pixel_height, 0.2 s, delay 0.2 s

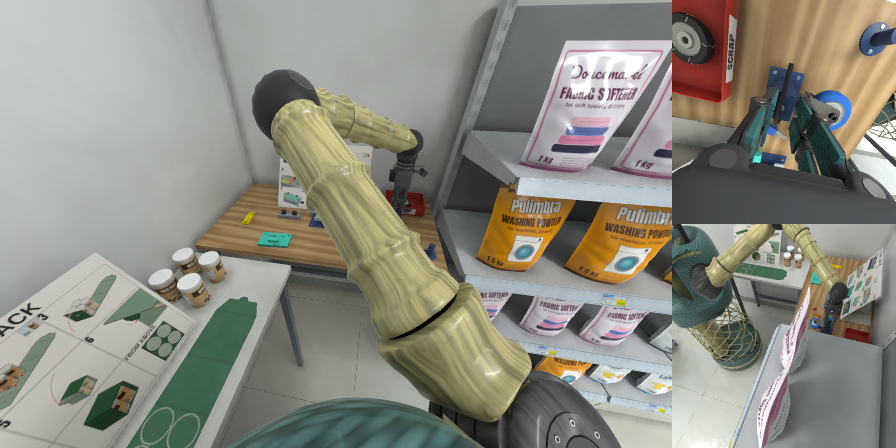R 244 475 742, 1 100 -1, -23 0 -97, 27. Base. Head -30 38. Camera 602, 0 62 79, 100 0 0

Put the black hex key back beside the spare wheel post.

R397202127501496500500 B500500500 E500500
